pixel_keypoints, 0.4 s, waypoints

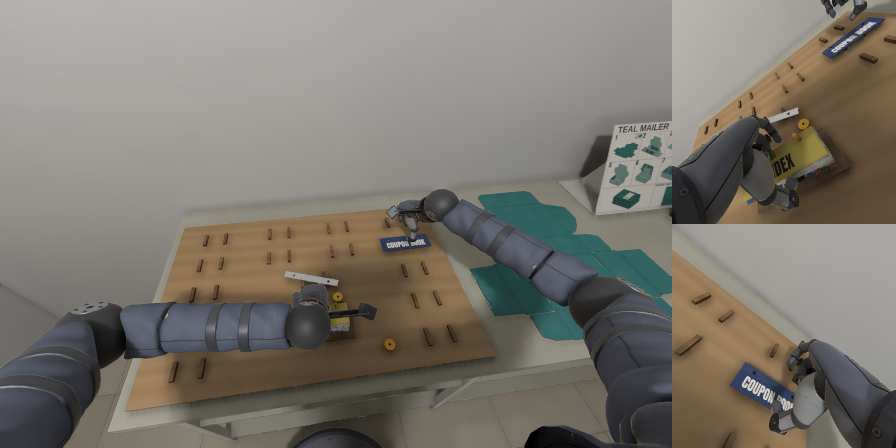R 203 17 811, 0 68 73, -14 -73 67, 36, tips 15 12 113, 15 83 114, 6 43 74, -10 40 66, -22 39 59. L -32 218 647, 6 69 72, 14 71 -69, 37, tips 15 -11 113, 15 -83 114, 6 -43 74, -9 -40 66, -22 -39 59. Base. Camera 1549, 0 -68 -73

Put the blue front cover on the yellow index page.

R573473528567527526563506524t500500500i500501501m500500500r500500500l500501500 L476582454484637468481612452t502488494i502513494m500500500r500500500l500500500 B500500500
